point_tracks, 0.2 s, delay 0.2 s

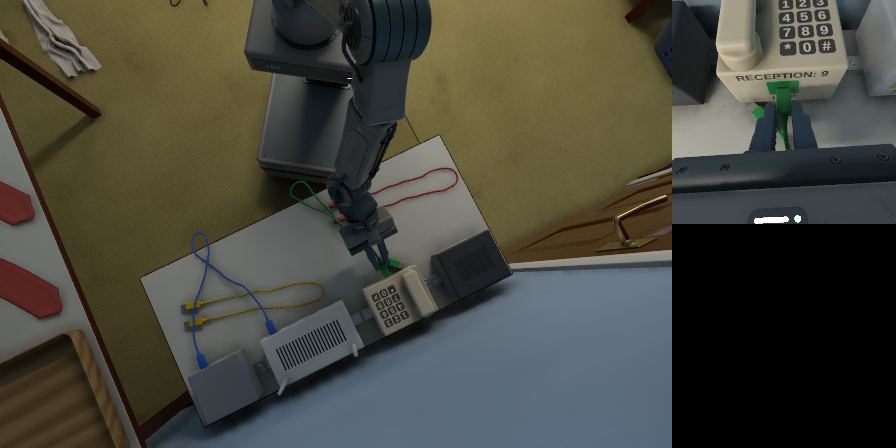R 100 85 1030, 34 73 59, -89 46 -6, 15. Camera 1938, 0 -12 -99
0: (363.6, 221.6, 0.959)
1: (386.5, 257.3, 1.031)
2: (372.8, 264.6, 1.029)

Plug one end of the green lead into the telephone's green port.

0: (364.9, 224.1, 0.960)
1: (385.3, 261.7, 1.030)
2: (377.3, 265.9, 1.029)
